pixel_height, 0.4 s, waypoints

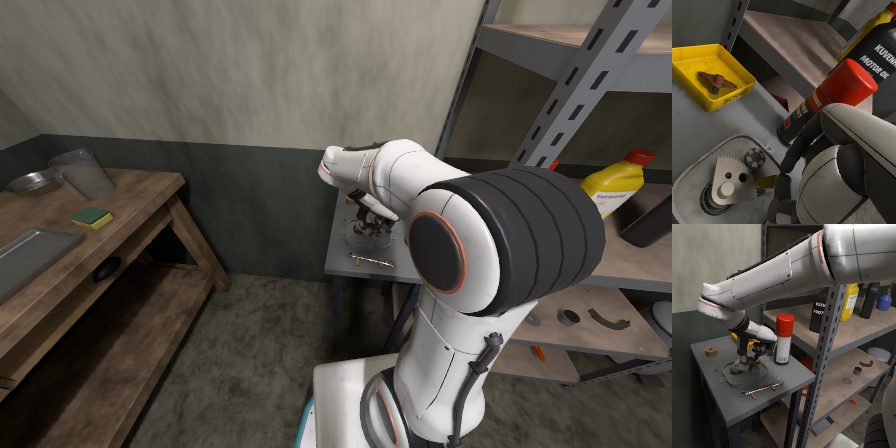R 136 542 524, 0 100 0, 99 0 12, 1, tips 24 50 155, 26 82 157, 9 64 89, -14 60 79, -31 60 72. Base. Camera 616, 0 70 71, 100 0 0

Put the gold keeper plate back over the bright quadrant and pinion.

R375229068500500500499t501508497i501492496m500500500r500500500l501499501 B500500500
